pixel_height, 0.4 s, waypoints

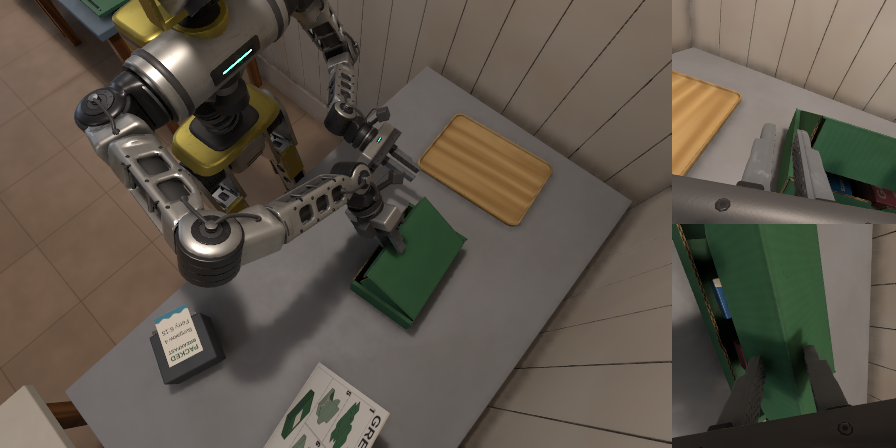R 120 773 271, 46 83 -32, 68 -56 -48, 36. L 176 759 444, 81 26 -52, -53 -5 -85, 17. Base. Camera 926, 0 92 38, 100 0 0

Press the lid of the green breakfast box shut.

R382244121497500496508 L411171167500500500500 B500500500
